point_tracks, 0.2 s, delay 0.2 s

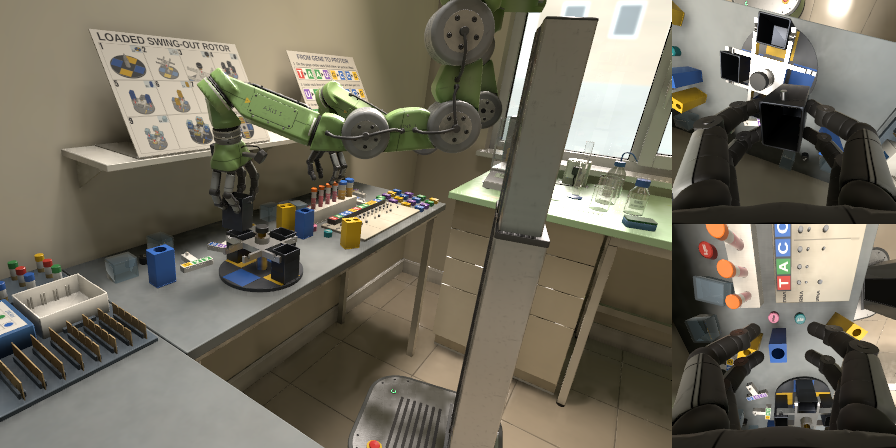R -33 -150 1352, -7 93 35, 81 26 -52, 52, tips 19 -33 146, 18 34 147, -18 33 146, -18 -33 146. L -232 -56 986, 2 85 53, -40 49 -77, 42, tips 18 30 146, 18 -28 146, -18 -29 145, -18 30 146. Base. Camera 527, 7 -93 -35
0: (327.2, 139.6, 1.309)
1: (316.1, 174.6, 1.371)
2: (333.7, 179.0, 1.333)
3: (0.019, -0.033, 0.146)
4: (0.018, 0.034, 0.147)
5: (-0.018, 0.033, 0.146)
6: (-0.018, -0.033, 0.146)
10: (229.4, 151.8, 0.923)
11: (229.2, 205.5, 0.962)
12: (244.4, 193.7, 1.010)
13: (0.018, 0.030, 0.146)
14: (0.018, -0.028, 0.146)
15: (-0.018, -0.029, 0.145)
16: (-0.018, 0.030, 0.146)
base: (0.000, 0.000, 0.000)

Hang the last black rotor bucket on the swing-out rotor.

0: (327.1, 139.7, 1.309)
1: (315.9, 174.6, 1.370)
2: (333.6, 179.1, 1.333)
10: (227.3, 171.5, 0.930)
11: (227.9, 222.9, 0.972)
12: (242.7, 214.7, 1.005)
13: (0.018, 0.008, 0.139)
14: (0.018, 0.001, 0.135)
15: (-0.018, 0.002, 0.134)
16: (-0.018, -0.002, 0.134)
